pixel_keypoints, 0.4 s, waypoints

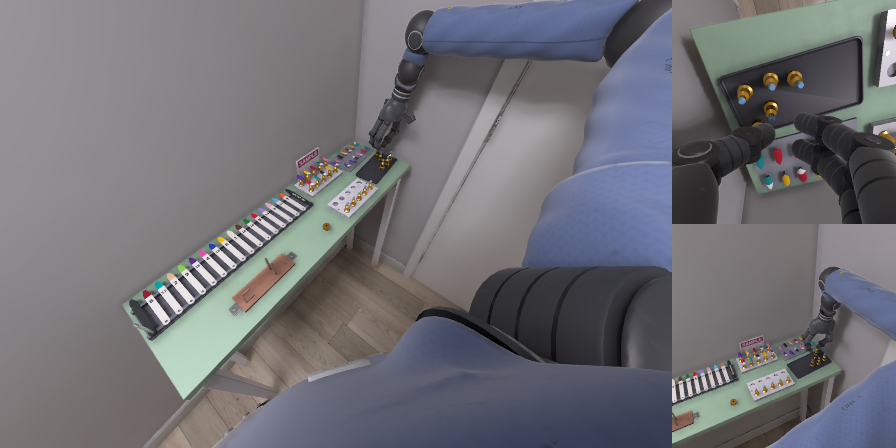R 180 -318 892, -19 59 78, -78 39 -49, 17, tips 0 -21 177, 15 19 178, -15 19 178. Base. Camera 572, 0 -64 -77

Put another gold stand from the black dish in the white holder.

R556338515549378518541382513t500501500i500499501m500500500 B500500500
